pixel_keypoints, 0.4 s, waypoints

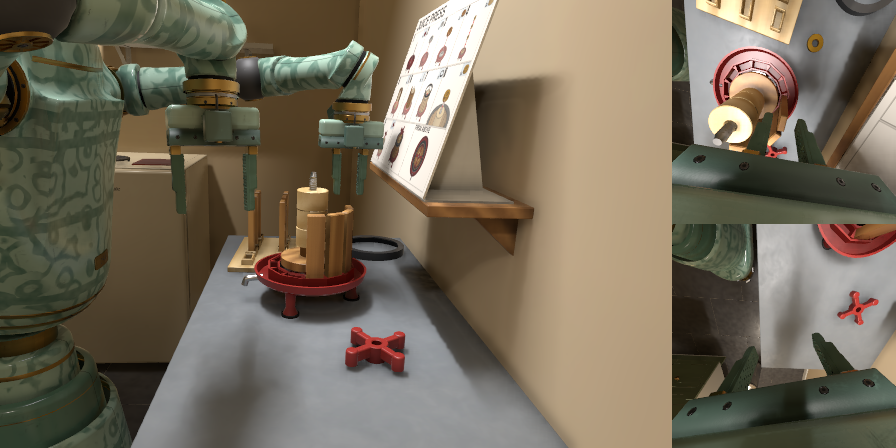R -156 -28 624, 1 99 13, 92 -6 39, 76. L 23 -67 881, -4 97 24, 99 1 14, 32. Base. Camera 362, 4 -97 -24

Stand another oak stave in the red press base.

R376326501 L489338602500429597474428600 B500500500
